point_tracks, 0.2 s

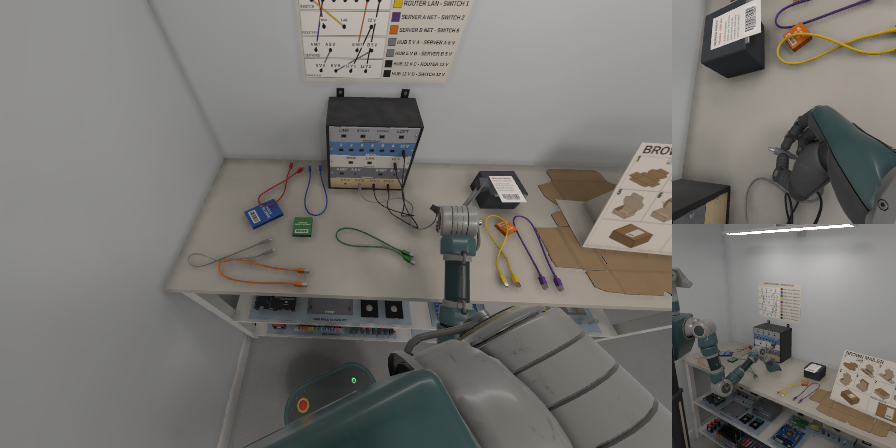R 312 -39 733, -24 -35 91, 81 45 38, 0, tips 18 35 106, 19 54 109, 7 45 63, -10 43 56, -22 42 51. Base. Camera 634, 0 -58 -82
0: (464.2, 224.0, 0.624)
1: (433.7, 208.9, 0.729)
2: (437.9, 212.0, 0.737)
3: (0.018, 0.035, 0.106)
4: (0.019, 0.054, 0.109)
5: (0.007, 0.045, 0.063)
6: (-0.010, 0.043, 0.056)
7: (-0.022, 0.042, 0.051)
base: (0.000, 0.000, 0.000)

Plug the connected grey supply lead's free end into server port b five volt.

0: (466.8, 224.3, 0.630)
1: (432.4, 207.4, 0.726)
2: (435.7, 210.5, 0.736)
3: (0.019, 0.042, 0.103)
4: (0.020, 0.048, 0.105)
5: (0.007, 0.045, 0.062)
